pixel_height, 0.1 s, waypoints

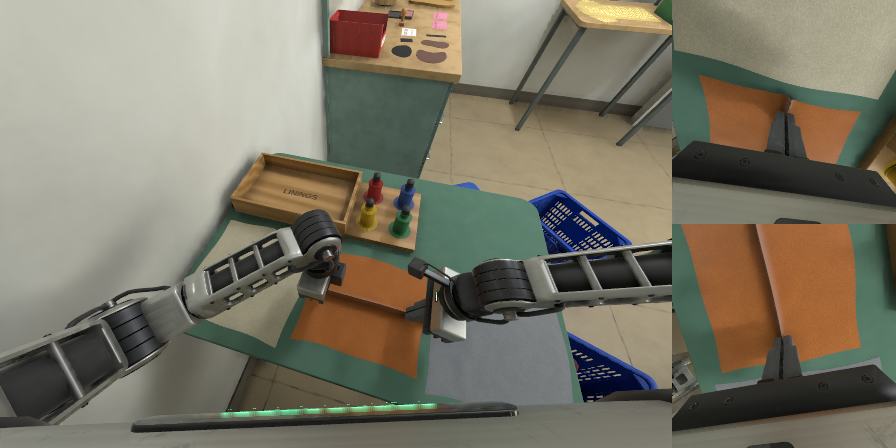R 155 519 153, -32 94 10, 29 0 96, 2. L -28 522 208, 0 100 0, 30 0 95, 2. Base. Head -2 54. Camera 543, 0 81 59, 100 0 0

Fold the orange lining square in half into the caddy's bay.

R413309037500500500498 L322284033500499500499 B500500500 E495498
